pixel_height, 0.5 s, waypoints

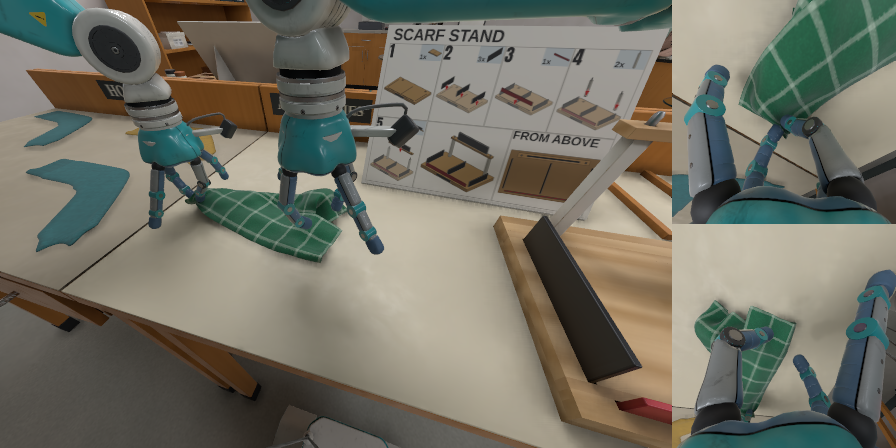R -19 191 229, 2 100 0, -76 1 -65, 36, tips 0 -25 123, 94 0 110, 0 24 123, -96 0 109. L -255 241 336, -1 100 -1, 95 0 -32, 0, tips 0 4 123, 75 0 122, 0 -9 123, -84 0 118. Base. Head 16 43. Camera 278, 0 68 73, 100 0 0

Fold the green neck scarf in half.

R320226059501500500499t500500500i503500497m500500500r500500500 L196194037t500469471i500500500m500541458r500500500 B500500500 E499500
